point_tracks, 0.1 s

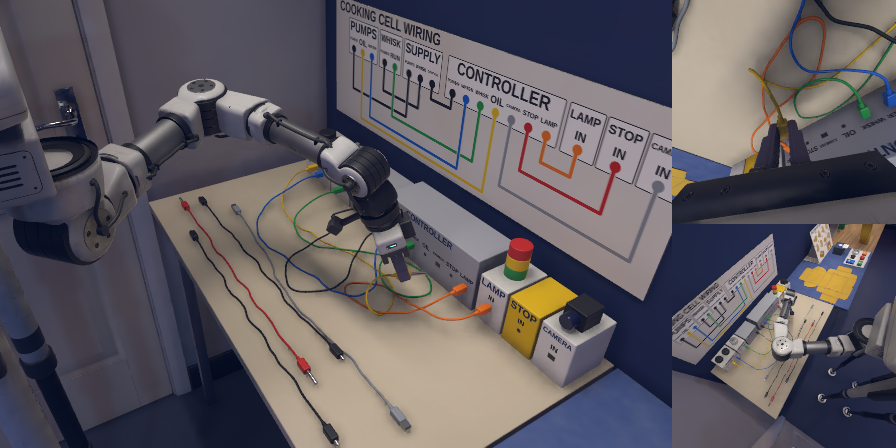R 122 86 990, 34 76 56, -11 -56 82, 13. Base. Camera 715, 0 -83 -56
0: (382.1, 220.1, 0.923)
1: (403.1, 275.6, 0.976)
2: (399.4, 264.4, 1.004)
base: (0.000, 0.000, 0.000)

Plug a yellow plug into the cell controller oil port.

0: (374.2, 215.3, 0.947)
1: (394.1, 265.0, 1.012)
2: (390.3, 258.7, 1.028)
